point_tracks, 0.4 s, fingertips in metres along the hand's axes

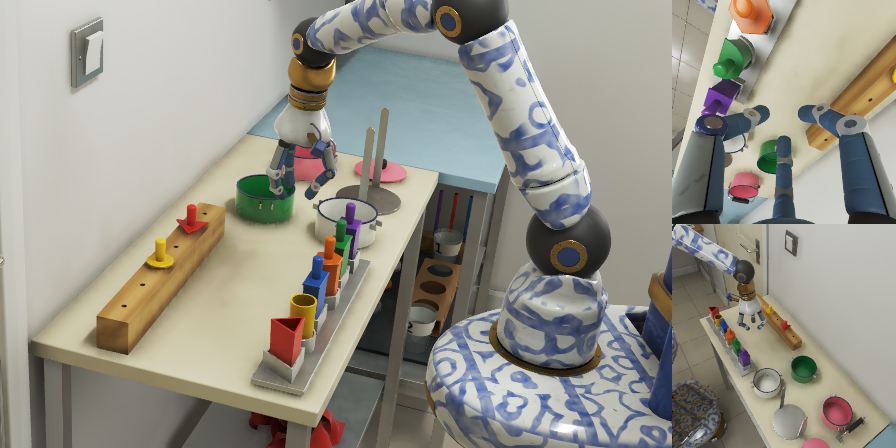R -68 -60 1711, -15 86 49, -96 -24 13, 37, tips 0 -26 147, 23 13 147, -23 13 147. Base. Camera 885, 10 -89 -44
0: (303.1, 119.3, 1.652)
1: (309.8, 190.2, 1.707)
2: (276.5, 182.0, 1.714)
3 thumb: (0.000, -0.026, 0.147)
4 index: (0.023, 0.013, 0.147)
5 middle: (-0.023, 0.013, 0.147)
base: (0.000, 0.000, 0.000)

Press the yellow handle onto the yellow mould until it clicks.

0: (234.5, 130.2, 1.610)
1: (243.0, 202.4, 1.666)
2: (209.0, 193.6, 1.673)
3 thumb: (0.000, -0.027, 0.147)
5 middle: (-0.023, 0.013, 0.146)
